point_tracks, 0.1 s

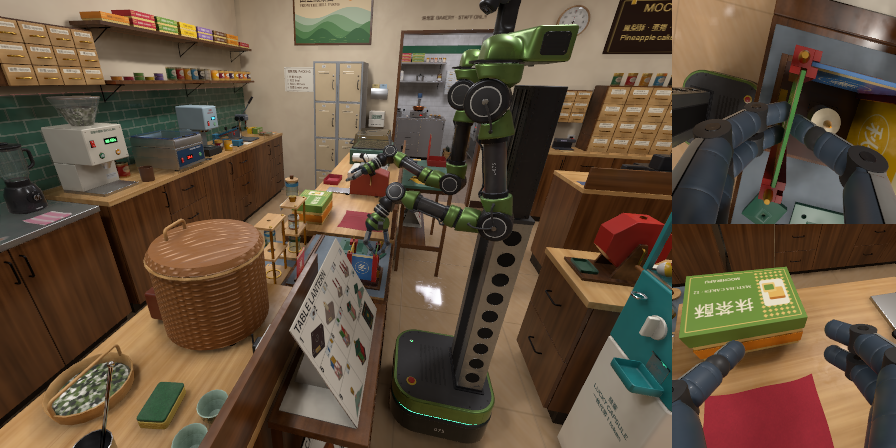R 83 -256 1667, -75 29 60, 41 -50 76, 65, tips 0 -42 145, 12 41 146, -12 41 146. L 159 108 1185, 2 99 13, -100 1 7, 0, tips 0 11 144, 12 -2 144, -12 -5 146. Base. Camera 1611, 1 -91 -42
0: (368.5, 166.5, 1.596)
1: (347.3, 178.6, 1.634)
2: (353.2, 172.4, 1.699)
3: (0.000, -0.042, 0.145)
4: (0.012, 0.041, 0.146)
5: (-0.012, 0.041, 0.146)
10: (376.5, 220.2, 1.169)
11: (373.8, 251.3, 1.185)
12: (379.1, 251.3, 1.184)
13: (0.000, 0.011, 0.144)
14: (0.012, -0.002, 0.144)
15: (-0.012, -0.005, 0.146)
base: (0.000, 0.000, 0.000)

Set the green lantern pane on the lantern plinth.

0: (368.5, 166.5, 1.595)
1: (347.4, 178.5, 1.634)
2: (353.3, 172.4, 1.700)
10: (376.5, 221.5, 1.171)
11: (373.7, 252.6, 1.187)
12: (379.0, 252.6, 1.186)
13: (0.000, -0.007, 0.135)
14: (0.012, 0.015, 0.133)
15: (-0.012, 0.009, 0.139)
